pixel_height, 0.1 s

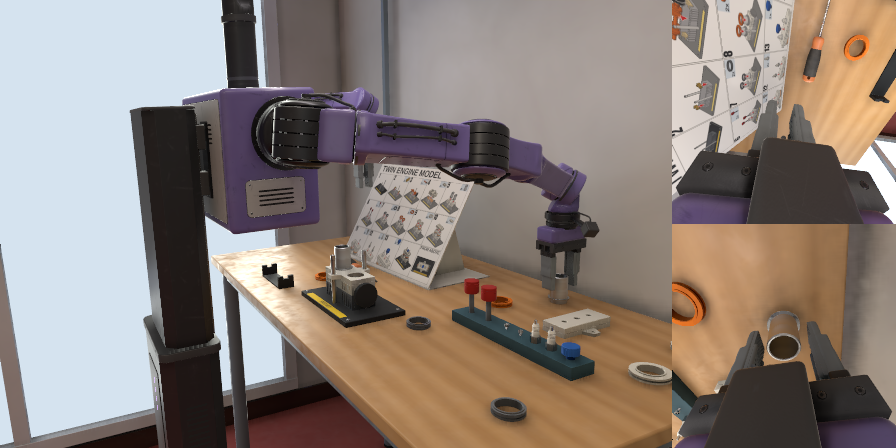R 468 369 1146, 0 100 0, 91 0 42, 54. L 70 185 1513, 0 100 0, -91 0 -40, 18. Base. Camera 416, -1 19 98, 100 4 0

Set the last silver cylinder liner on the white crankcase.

R559280047500500500460 L363182230 B500500500
